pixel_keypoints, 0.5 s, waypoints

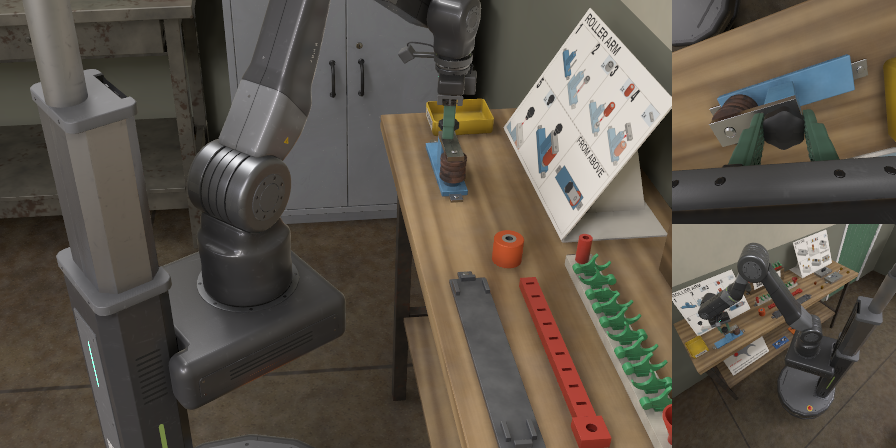R 217 -187 1667, 2 82 57, 15 -56 81, 36. Base. Camera 888, -2 -83 -56

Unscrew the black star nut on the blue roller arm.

R615268500620364499601344501 B500500500
